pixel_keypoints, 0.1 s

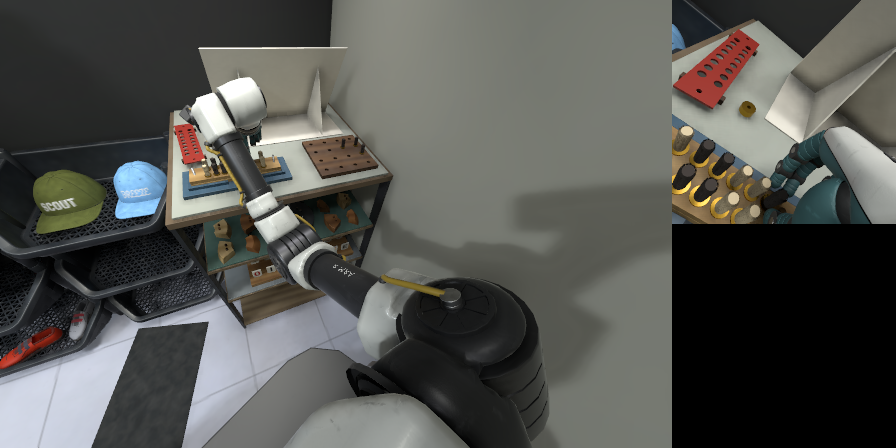R -254 -192 638, -12 60 79, -38 -76 52, 18, tips 15 31 125, 24 63 125, 6 63 126, -10 40 61, -22 40 56. Base. Head -46 45. Camera 456, 9 -64 -76

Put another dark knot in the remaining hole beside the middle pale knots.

R399320470410392475407380476t500500500i500500500m500501500r500500502l500500501 B500500500
